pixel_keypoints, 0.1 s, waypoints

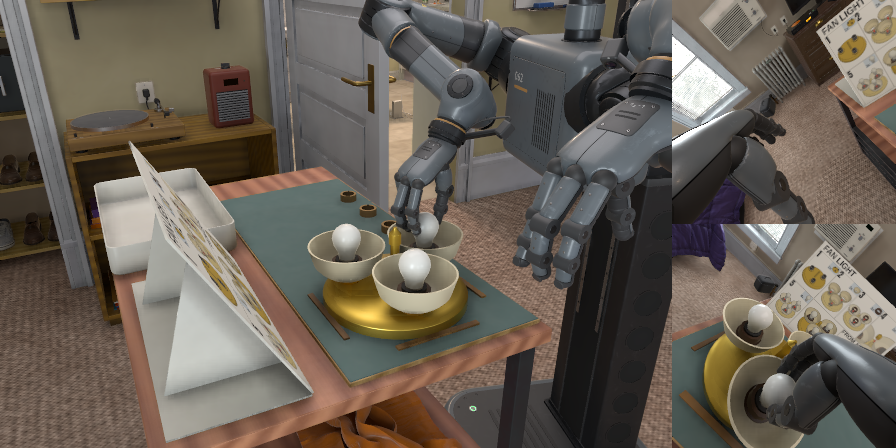R 150 -5 963, 4 91 41, -82 26 -51, 38, tips 16 19 123, 26 74 124, 6 74 124, -13 42 57. L 226 17 528, 4 91 41, 88 -23 42, 96, tips 17 13 122, 29 -106 123, 6 -107 125, -18 -107 121. Camera 518, -3 -91 -41

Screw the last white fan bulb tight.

R589395501599496488574499514t502525494i499487497m500487496r500499501 L761336500782506500695551500
